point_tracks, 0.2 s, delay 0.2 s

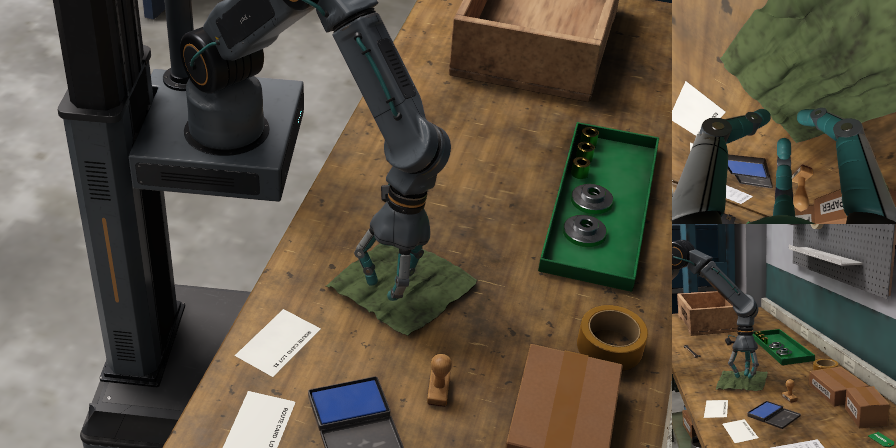R 86 94 1814, -14 83 53, 94 28 -18, 37, tips 0 -26 147, 22 13 147, -23 13 147. Camera 1316, 1 -76 -65
0: (401.1, 219.2, 1.750)
1: (371.5, 276.2, 1.819)
2: (404.8, 286.2, 1.809)
3: (0.000, -0.026, 0.147)
4: (0.022, 0.013, 0.147)
5: (-0.023, 0.013, 0.147)

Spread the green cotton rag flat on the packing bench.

0: (376.5, 248.7, 1.733)
1: (356.8, 300.6, 1.816)
2: (390.7, 306.5, 1.807)
5: (-0.022, 0.013, 0.147)
